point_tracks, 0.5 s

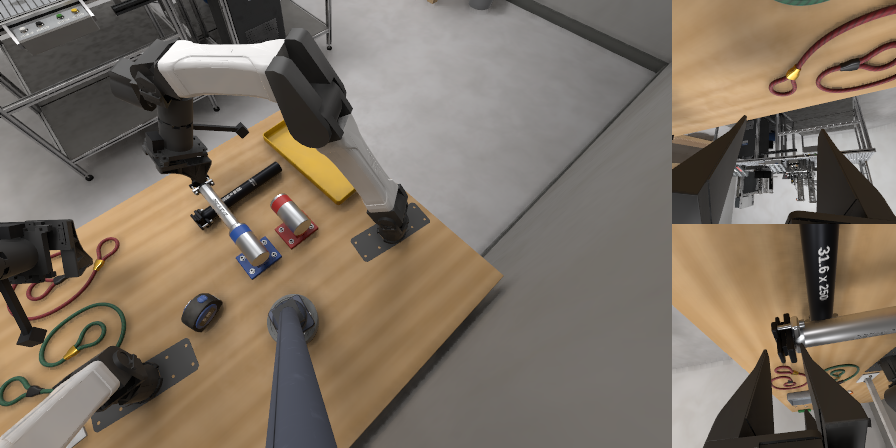R -315 -114 642, -34 66 67, 67 67 -33, 33. L -517 76 535, -18 -17 97, -98 3 -18, 75. Camera 624, 0 -44 -90
0: (198.3, 126.3, 0.562)
1: (191.7, 166.1, 0.651)
2: (203.4, 180.3, 0.634)
10: (3.2, 287.5, 0.419)
11: (34.7, 264.3, 0.526)
12: (92.2, 261.5, 0.543)

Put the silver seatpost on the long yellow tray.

0: (198.7, 127.0, 0.563)
1: (195.0, 170.5, 0.647)
2: (200.8, 177.6, 0.638)
10: (3.2, 287.4, 0.419)
11: (34.7, 264.2, 0.526)
12: (92.3, 261.5, 0.543)
